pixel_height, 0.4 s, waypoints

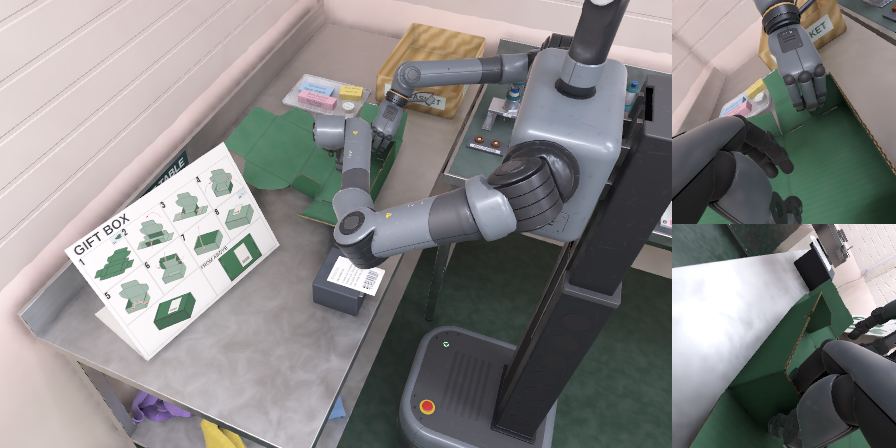R 122 1058 1269, -28 95 11, -35 1 -94, 0, tips 17 38 123, 24 53 125, 6 53 123, -13 49 121. L 12 997 1126, -1 100 2, -14 1 -99, 29, tips 18 -32 122, 26 -73 124, 6 -81 124, -16 -85 121. Base. Camera 1099, 0 74 67, 100 0 0

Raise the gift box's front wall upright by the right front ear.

R378147037500500500500t500508498i500495498m500499500r500498499 L321164114505517525510t498511502i499500500m500506501r501512500 B500500500
